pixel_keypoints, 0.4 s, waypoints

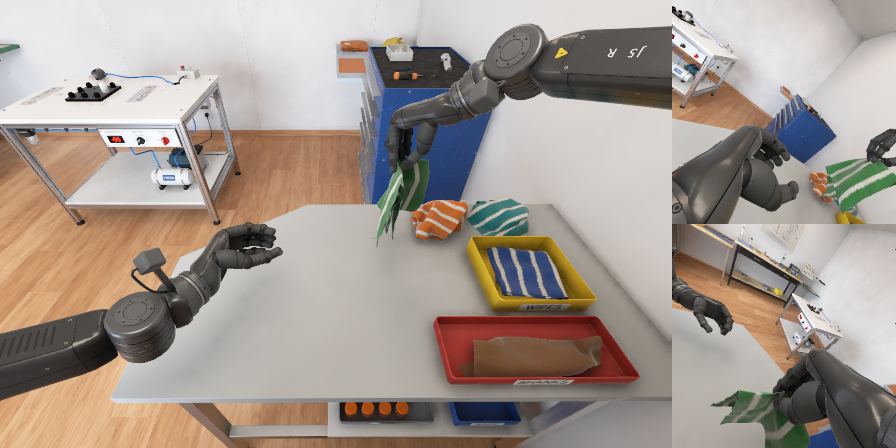R 112 -105 534, -17 73 66, -84 -46 29, 0, tips 15 38 124, 22 50 126, 4 49 127, -13 47 121, -27 49 110. L -116 34 530, 91 -12 40, 38 63 -67, 30, tips 15 -24 124, 21 -69 125, 4 -69 125, -12 -70 122, -28 -72 109. Base. Head 0 40. Camera 574, 0 -73 -68

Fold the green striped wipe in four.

R575275473556387475546379478t503522491i498488494m501492496r500500500l500500500 L376552490452541496442512501t500500500m500500500l500500500 B500500500
